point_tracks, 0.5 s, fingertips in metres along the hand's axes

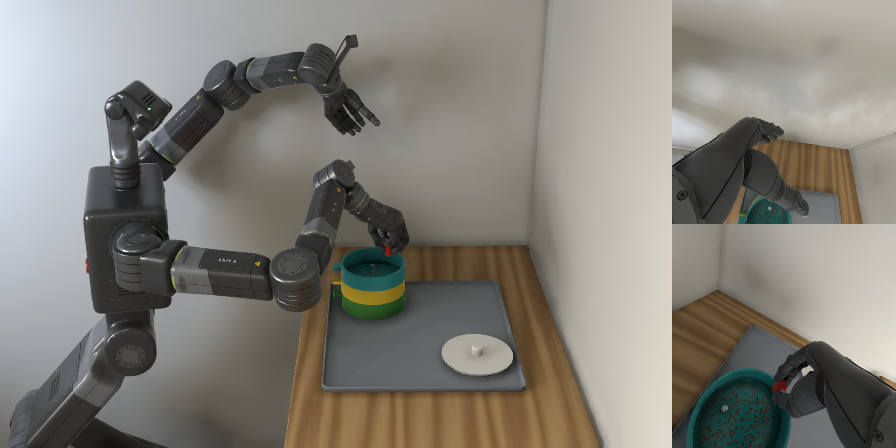R 123 53 1921, 12 83 54, 99 -4 -16, 10, tips 15 32 124, 24 56 125, 6 59 125, -10 42 59, -22 41 54. L 75 -240 1977, 71 66 26, 29 7 -95, 96, tips 15 12 123, 21 -106 124, 4 -106 125, -13 -107 122, -28 -104 102. Base. Camera 1055, -3 -90 -43
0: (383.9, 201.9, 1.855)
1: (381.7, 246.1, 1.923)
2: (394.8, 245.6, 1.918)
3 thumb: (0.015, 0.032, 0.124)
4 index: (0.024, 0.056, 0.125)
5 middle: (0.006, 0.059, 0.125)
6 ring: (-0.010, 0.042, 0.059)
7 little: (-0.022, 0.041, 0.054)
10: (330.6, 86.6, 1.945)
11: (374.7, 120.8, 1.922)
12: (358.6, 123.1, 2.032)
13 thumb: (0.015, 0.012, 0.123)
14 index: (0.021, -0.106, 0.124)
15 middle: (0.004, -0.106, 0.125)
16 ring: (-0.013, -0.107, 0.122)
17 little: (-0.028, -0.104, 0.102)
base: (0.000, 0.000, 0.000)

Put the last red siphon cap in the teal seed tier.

0: (366.7, 204.3, 1.928)
1: (367.8, 246.7, 1.995)
2: (376.0, 246.7, 1.990)
3 thumb: (0.016, 0.037, 0.123)
4 index: (0.023, 0.052, 0.124)
5 middle: (0.006, 0.056, 0.124)
6 ring: (-0.011, 0.042, 0.059)
7 little: (-0.021, 0.040, 0.054)
10: (330.4, 86.5, 1.946)
11: (374.5, 120.6, 1.923)
12: (358.5, 122.9, 2.033)
